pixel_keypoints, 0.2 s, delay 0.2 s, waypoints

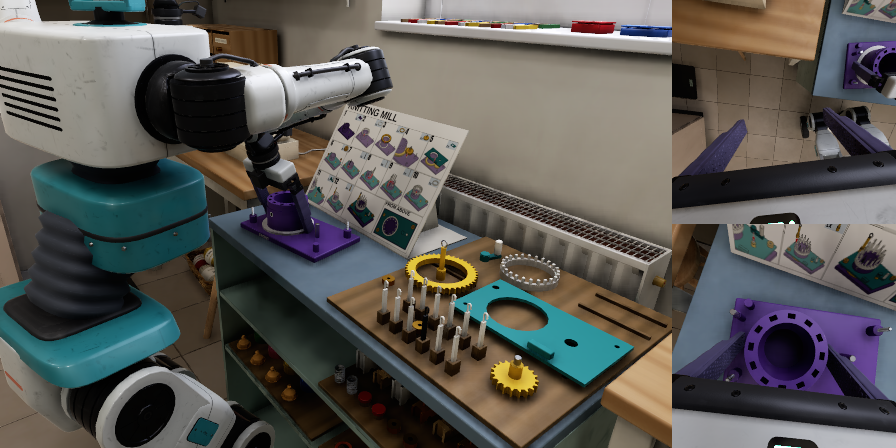R -114 -14 1205, 23 75 62, 72 29 -63, 128. L -392 -312 1236, -1 91 41, 79 26 -55, 128. Base. Camera 1236, 1 -91 -41

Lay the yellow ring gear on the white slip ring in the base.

R436385475432438477473462475 L335233500 B500500500
